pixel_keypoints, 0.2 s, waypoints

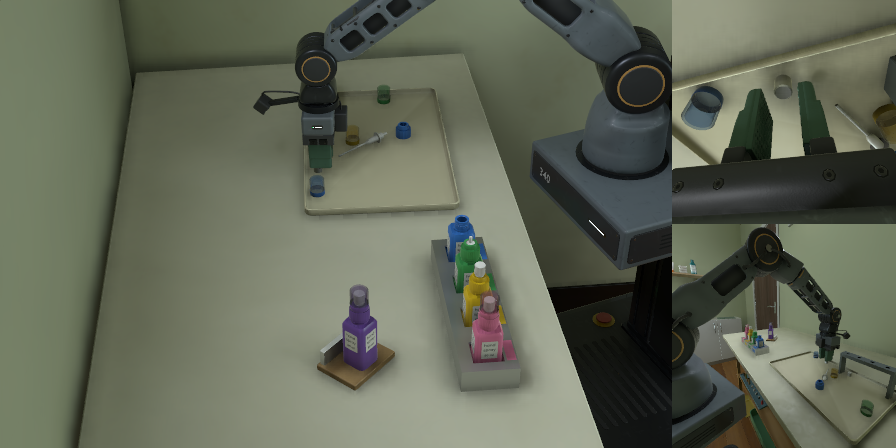R -26 -120 1957, 3 81 59, 5 -59 81, 25. Base. Camera 1082, -3 -81 -58

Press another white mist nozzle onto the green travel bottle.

R481317504 B500500500
